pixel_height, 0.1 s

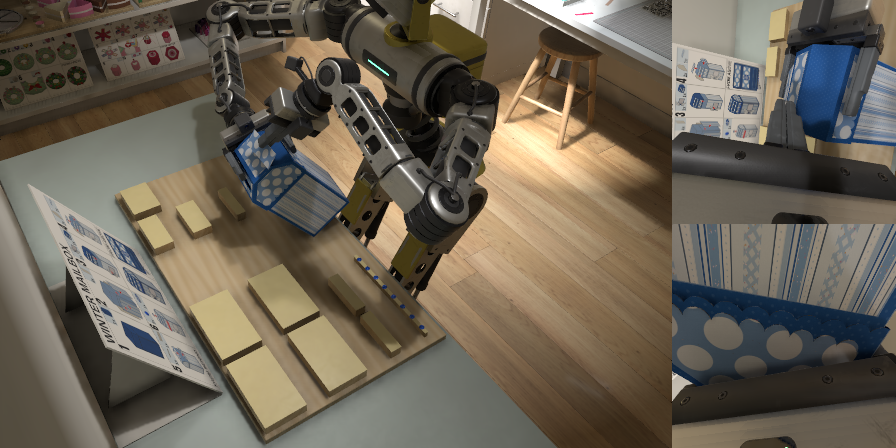R -127 793 997, 43 0 -90, 86 -29 41, 105. L -122 729 974, -65 75 11, 73 58 36, 0. Base. Camera 1018, 1 70 72, 100 -2 0

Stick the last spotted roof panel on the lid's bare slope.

R265159224500500500465 L270130292501502500500 B500500500
